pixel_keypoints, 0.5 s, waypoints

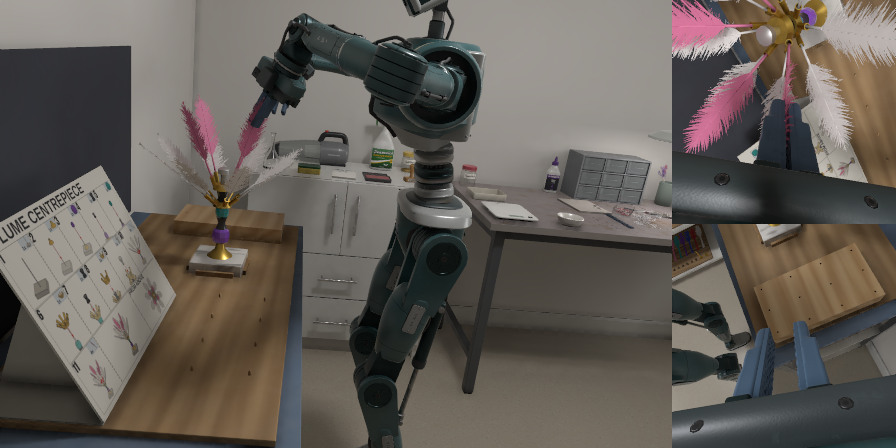R -169 -339 1705, -19 88 -43, -98 -15 13, 18. L -169 -218 1209, -54 76 36, 60 65 -46, 1. Base. Camera 548, 11 -95 -30

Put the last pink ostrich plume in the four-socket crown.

L446280505419355506416349504 B500500500
